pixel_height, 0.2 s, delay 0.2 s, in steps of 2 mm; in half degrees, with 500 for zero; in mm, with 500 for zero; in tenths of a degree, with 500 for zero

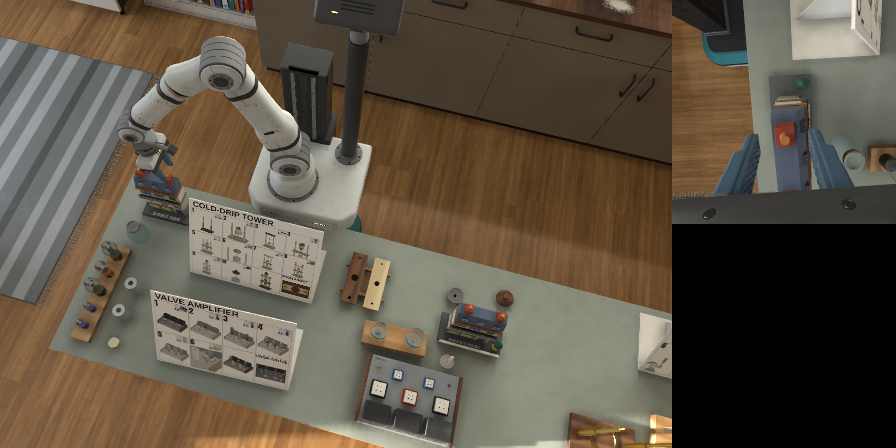R -477 1431 797, 13 99 -3, -22 0 -97, 43. Base. Camera 2474, 2 92 40, 100 -3 0

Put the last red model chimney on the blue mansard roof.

R178164550500500500527 B500500500
